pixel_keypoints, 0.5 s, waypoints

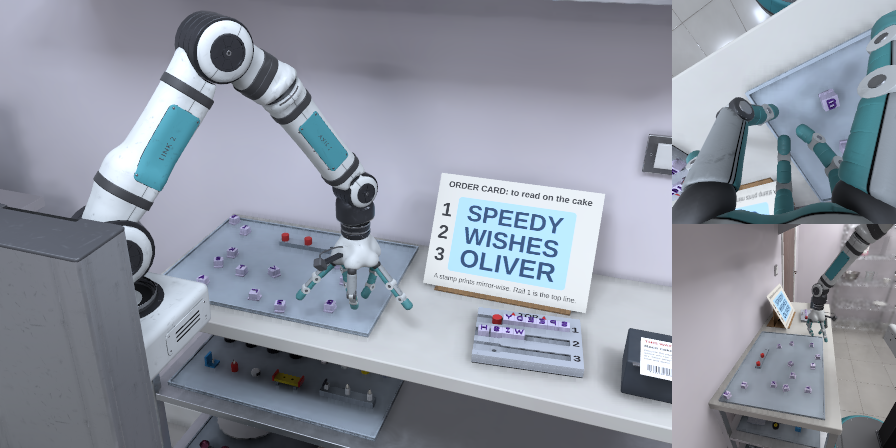R 43 153 1471, 2 89 45, 19 -44 88, 32, tips 0 -24 147, 112 -36 129, 14 20 147, -14 20 147, -112 -36 130. Base. Camera 860, -2 -89 -45

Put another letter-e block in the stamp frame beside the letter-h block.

R440523533441605534445588530t500500500i500500500m500500500r500500500l499499499 B500500500
